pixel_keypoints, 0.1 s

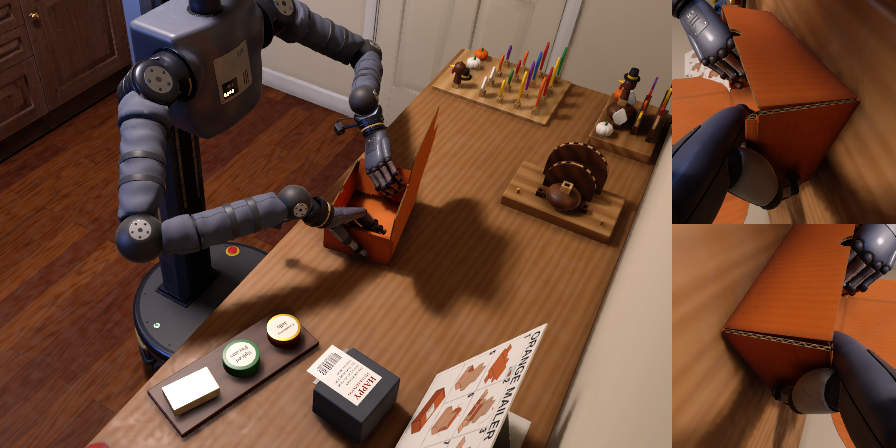R 64 60 1536, 56 80 22, 48 -53 70, 7, tips 15 44 124, 21 67 124, 4 65 125, -12 66 122, -27 89 109. L 146 -96 1691, 64 68 36, 34 -67 66, 31, tips 15 -28 123, 20 -77 125, 4 -70 125, -12 -70 122, -28 -72 109. Base. Camera 1118, 6 -73 -68

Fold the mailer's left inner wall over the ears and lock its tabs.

R496480505525547505529539501t501513495i500500500m500496499r500498500l500501499 L529390502561435499557449506t500497499i500502500m500505499r500502500l500502500 B500500500
